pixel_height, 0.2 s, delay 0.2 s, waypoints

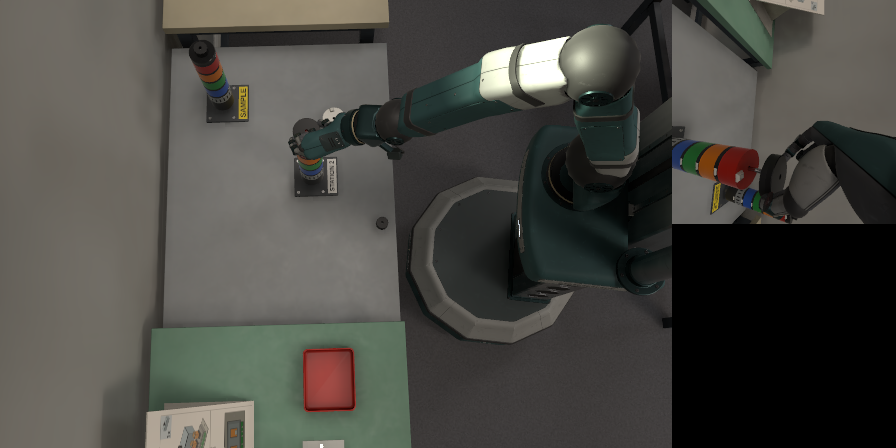R -60 1167 448, -36 75 55, -84 0 -54, 33, tips 15 13 125, 15 78 125, 6 45 63. Base. Camera 1478, 0 98 22, 100 0 0

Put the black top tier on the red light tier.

R306132309500499500485t501515499i501486498m500500500 B500500500
